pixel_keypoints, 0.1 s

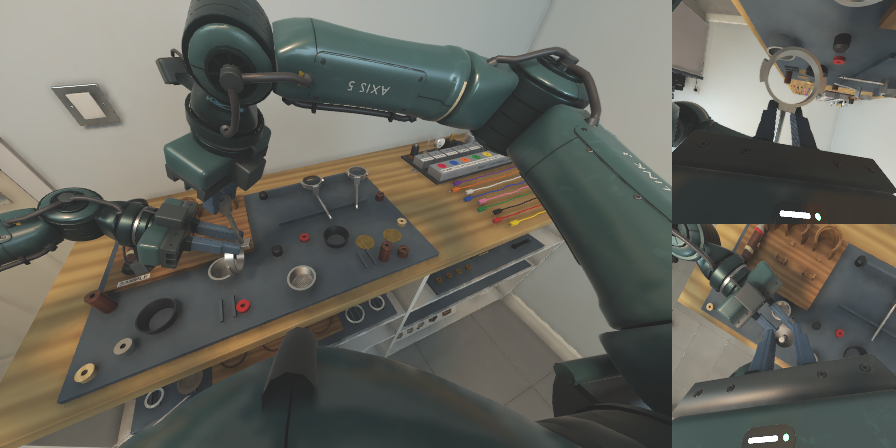R -172 -39 333, -45 46 77, 41 -66 63, 24. L -183 32 405, 89 22 40, -14 -70 70, 20. Base. Camera 457, 0 -72 -70

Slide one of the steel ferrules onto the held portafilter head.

R402412603388492600397480551 L318504498399519482397531516 B500500500
